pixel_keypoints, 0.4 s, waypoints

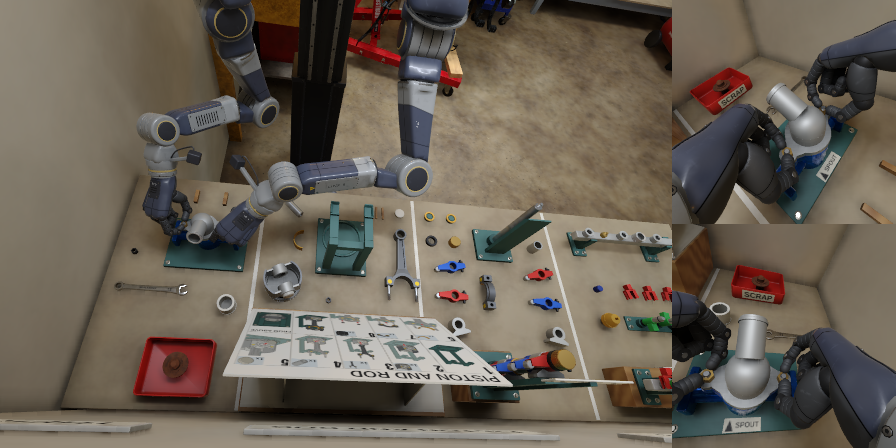R -377 4 869, 20 57 80, -39 80 -47, 1, tips 14 35 106, 20 57 110, 7 45 63, -10 43 56, -22 42 51. L -285 12 879, -50 16 85, 54 -71 45, 2, tips 20 -34 107, 18 -58 109, 7 -45 63, -10 -42 56, -22 -42 51. Base. Camera 1765, 13 -45 -88

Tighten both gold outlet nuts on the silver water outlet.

R319456501352495503345509499t500493501i498508500m500500501r500500501l501499501 L398493502391498504382511500t500506500i499493500m500500501r500501501l501500500 B500500500
